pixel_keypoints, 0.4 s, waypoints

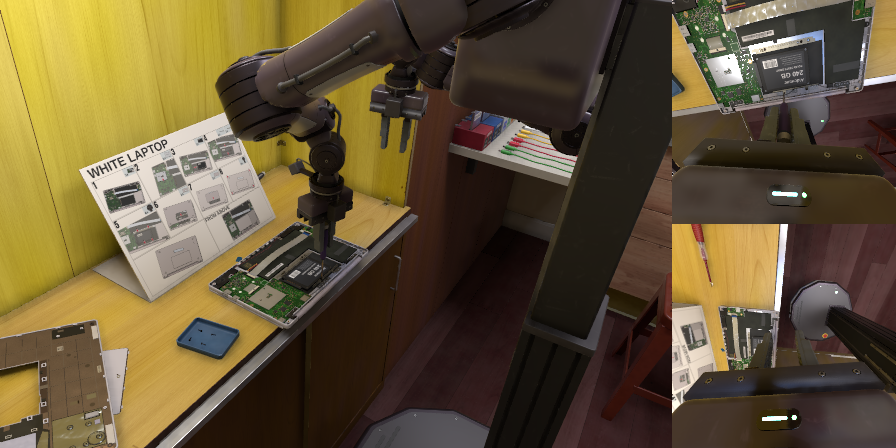R 126 -174 1132, -5 84 54, 92 25 -29, 32. L -26 40 1095, -5 84 53, 75 -32 58, 15. Base. Camera 1501, 5 -84 -54

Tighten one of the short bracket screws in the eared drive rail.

R563300500 L489453501488522499487530503 B500500500
